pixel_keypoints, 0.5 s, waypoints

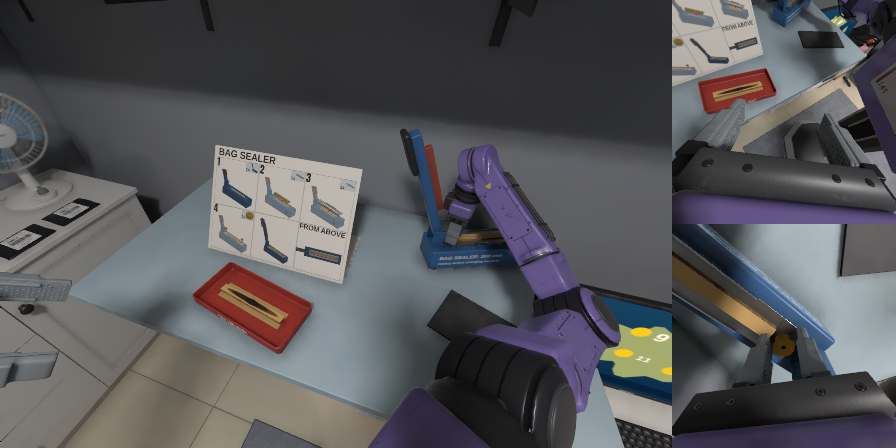R 314 29 758, 1 76 65, -59 53 -61, 33. L -315 109 311, 69 22 69, 50 54 -68, 94. Base. Camera 1453, 0 -76 -65

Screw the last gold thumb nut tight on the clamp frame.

R628457507607504507624520506 L085650502 B500500500
